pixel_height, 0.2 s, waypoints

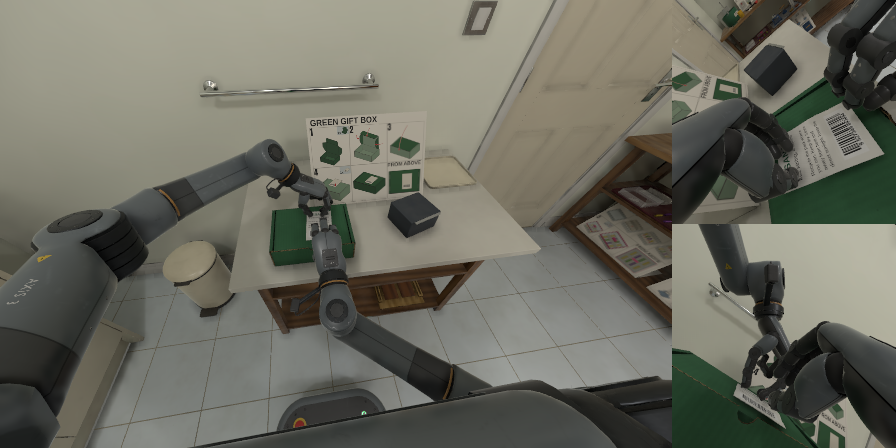R -44 464 382, -13 50 86, -6 -87 50, 16, tips 17 31 124, 25 63 124, 6 63 125, -13 40 67. L -62 489 491, -1 100 0, -98 0 -22, 20, tips 18 -30 122, 25 -66 124, 6 -68 123, -13 -40 60. Base. Head -8 48. Camera 579, 0 74 67, 100 0 0

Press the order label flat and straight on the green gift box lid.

R319233115500500500501t500500500i500500500m500500500r500500500 L315212086500499500510t499506501i500496501m500497501r500499501 B500500500
